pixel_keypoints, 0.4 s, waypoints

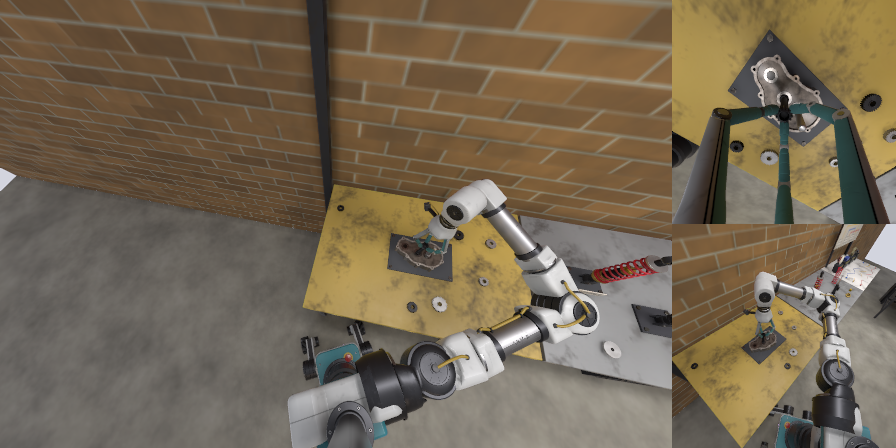R 339 81 852, 1 45 90, 100 0 -1, 18, tips 0 -15 199, 13 8 199, -14 8 199. Base. Camera 925, -1 -44 -90

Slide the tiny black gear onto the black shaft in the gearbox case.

R595520560581537552587537552t500509497i486493495m514492494 B500499500
